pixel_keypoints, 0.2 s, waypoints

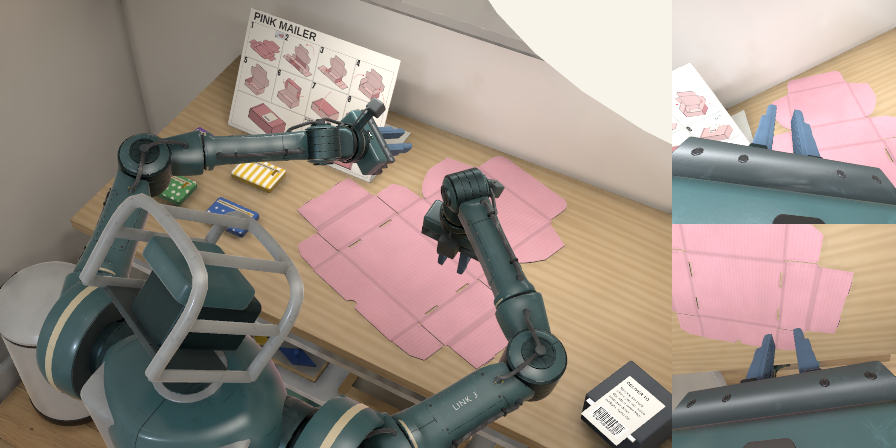R 200 64 1845, -1 56 83, 85 43 -29, 26. L 119 -153 1985, 69 -8 72, 42 85 -30, 21. Base. Camera 2340, -5 -67 -74

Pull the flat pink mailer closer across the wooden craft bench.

R622500530607550527621560530 L514398502548428510538415511 B500500500
